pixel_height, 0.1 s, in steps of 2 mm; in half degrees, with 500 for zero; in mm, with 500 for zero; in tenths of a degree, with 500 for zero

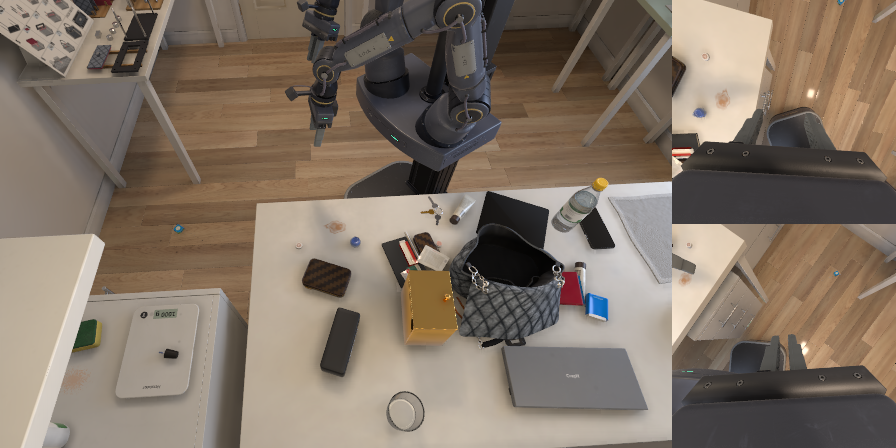R -83 719 1063, -31 90 -30, -69 0 72, 11. L -70 778 788, -20 98 -5, -20 0 98, 60. Base. Camera 1746, -1 85 52, 100 1 0

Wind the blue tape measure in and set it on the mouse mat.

R312057514 L315133484500500500500 B499485429
